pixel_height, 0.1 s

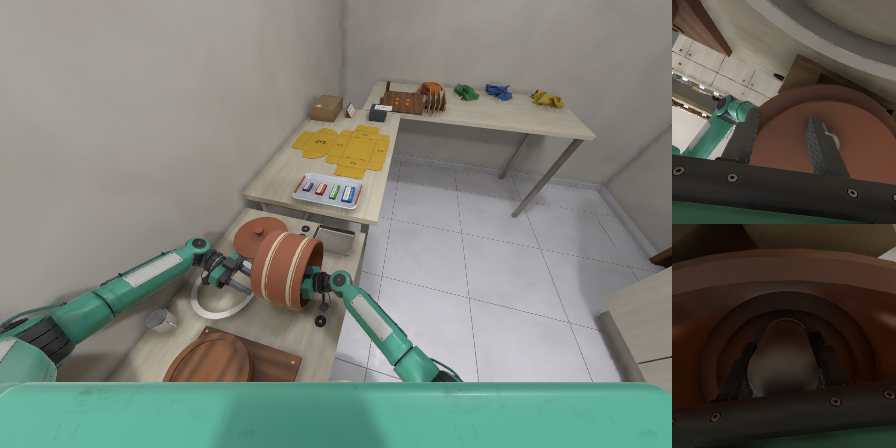R -181 689 366, -96 19 19, -25 -37 -90, 49. L -272 684 342, 84 41 -35, 25 28 93, 46. Base. Head 0 48. Camera 769, 0 75 67, 100 0 0

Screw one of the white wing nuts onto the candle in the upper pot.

R281278081500500500490 L254283075491500502501 B500500500
